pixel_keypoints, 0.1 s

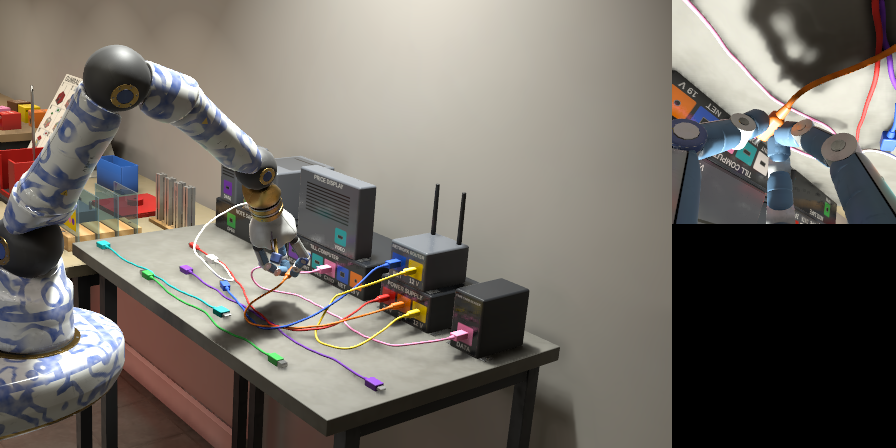R -100 86 1755, 15 73 67, -92 -14 37, 4, tips 0 -21 145, 0 0 145, -8 0 148. Base. Camera 653, 6 -96 -28

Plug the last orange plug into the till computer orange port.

R446494504477568494449559508t500531481i465479458m544479452 B500500500
